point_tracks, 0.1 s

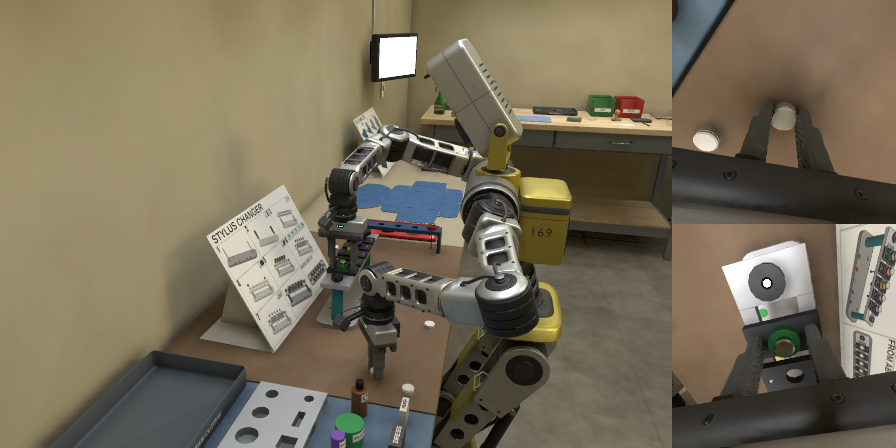R 17 97 1366, 0 94 35, -96 -10 27, 42. L 84 304 1163, 0 94 35, -25 -34 91, 24. Base. Camera 707, 0 -94 -35
0: (342.0, 216.6, 1.324)
1: (353.9, 263.8, 1.358)
2: (329.9, 260.9, 1.374)
10: (376.3, 317.4, 1.121)
11: (371.6, 361.7, 1.183)
12: (378.1, 373.6, 1.143)
base: (0.000, 0.000, 0.000)

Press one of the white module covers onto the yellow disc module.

0: (342.0, 213.5, 1.321)
1: (353.9, 260.8, 1.355)
2: (329.9, 257.9, 1.371)
10: (376.4, 314.0, 1.118)
11: (373.4, 361.6, 1.169)
12: (376.4, 367.1, 1.151)
